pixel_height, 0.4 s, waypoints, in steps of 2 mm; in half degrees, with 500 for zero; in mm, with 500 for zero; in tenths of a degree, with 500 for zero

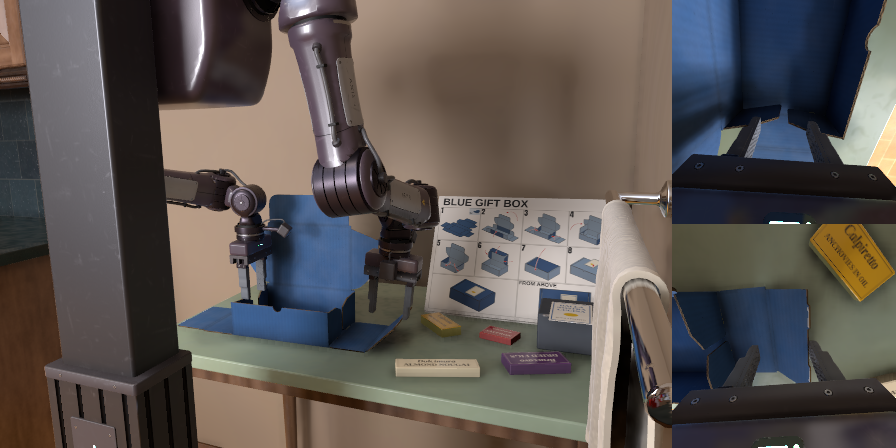R 100 377 1100, -10 99 4, 92 11 -38, 63. L -202 362 1226, 0 100 2, -39 1 -92, 58. Base. Camera 1226, -1 17 99, 100 3 0

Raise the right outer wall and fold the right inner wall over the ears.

R369297435504500509460 L252293426498500501501 B500500500
